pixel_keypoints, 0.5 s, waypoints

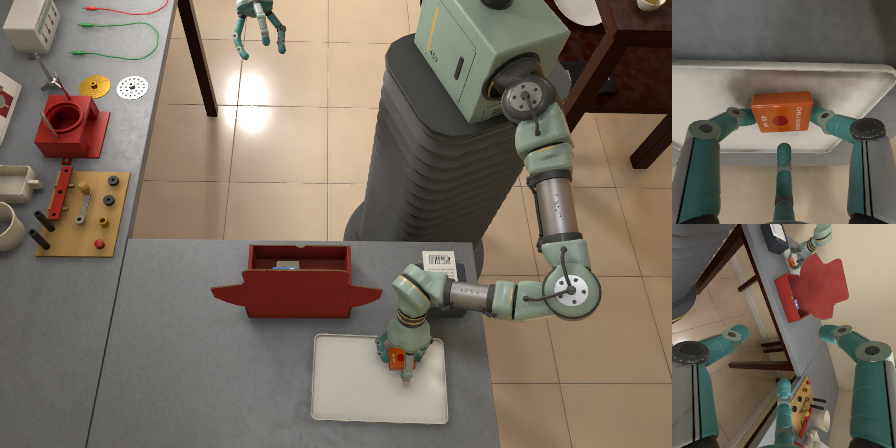R -175 -430 1317, 22 97 2, -73 18 -66, 89, tips 0 -53 147, 45 26 147, -45 26 147. L 150 312 1207, -3 79 61, 86 -29 42, 56, tips 0 39 146, 33 -23 146, -25 -14 144. Base. Camera 1236, 4 -47 -88

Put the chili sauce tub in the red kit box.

R417164500446237502408234498t500500500i500500500m500500500 L575646483579692483556709487t500495499i499509499m495497502 B500500500
